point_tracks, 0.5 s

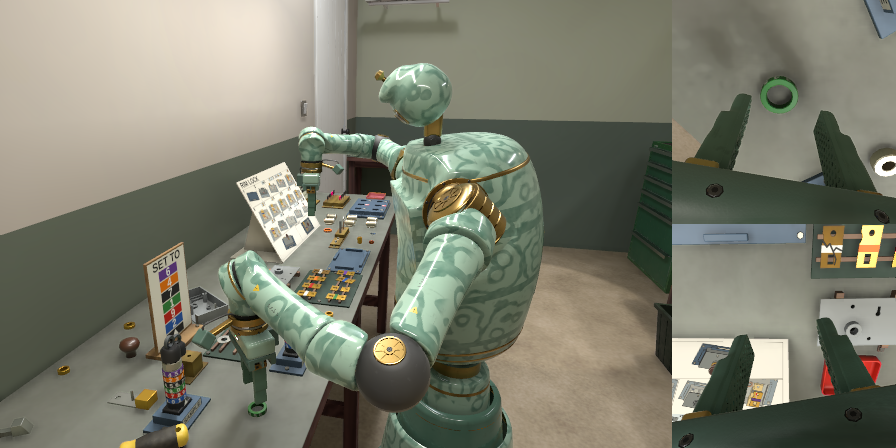R -75 -45 1362, -1 96 29, -1 29 -96, 50. L -145 287 771, 0 95 31, -50 -27 83, 50. Base. Camera 558, 0 -95 -30
0: (310.9, 170.8, 1.328)
1: (311.8, 206.0, 1.396)
2: (310.3, 211.7, 1.329)
10: (249.1, 325.4, 0.734)
11: (246.9, 373.7, 0.800)
12: (260.4, 396.6, 0.742)
base: (0.000, 0.000, 0.000)

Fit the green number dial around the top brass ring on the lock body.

0: (324.5, 161.1, 1.459)
1: (324.8, 193.4, 1.528)
2: (324.0, 198.4, 1.461)
10: (249.1, 325.3, 0.734)
11: (246.9, 373.7, 0.800)
12: (260.4, 396.5, 0.742)
